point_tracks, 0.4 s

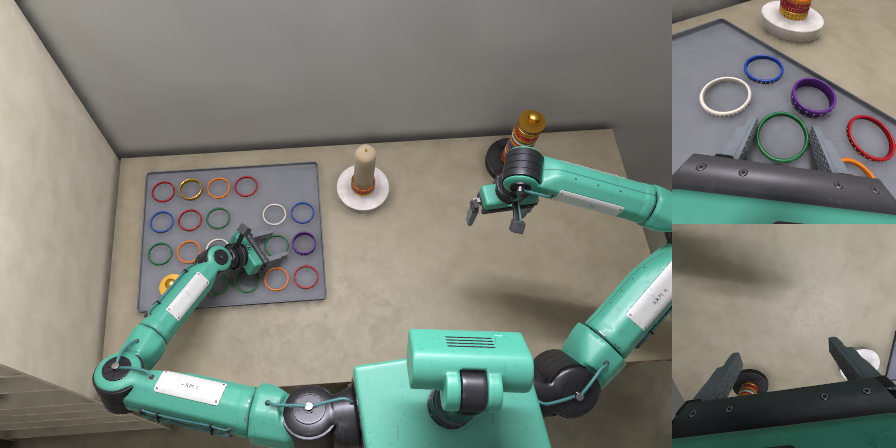R 361 -18 1335, 0 41 91, -99 13 -6, 110. L -165 57 1623, 68 -18 71, 56 75 -34, 66. Base. Camera 2281, 0 -41 -91
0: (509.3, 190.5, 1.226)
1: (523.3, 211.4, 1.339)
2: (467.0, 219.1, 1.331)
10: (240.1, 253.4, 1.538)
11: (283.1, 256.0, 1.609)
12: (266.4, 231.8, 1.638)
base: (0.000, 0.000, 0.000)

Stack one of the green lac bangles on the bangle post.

0: (509.2, 190.4, 1.226)
1: (523.1, 211.3, 1.339)
2: (466.9, 219.0, 1.331)
10: (239.5, 248.0, 1.511)
11: (282.3, 249.6, 1.583)
12: (267.3, 227.9, 1.610)
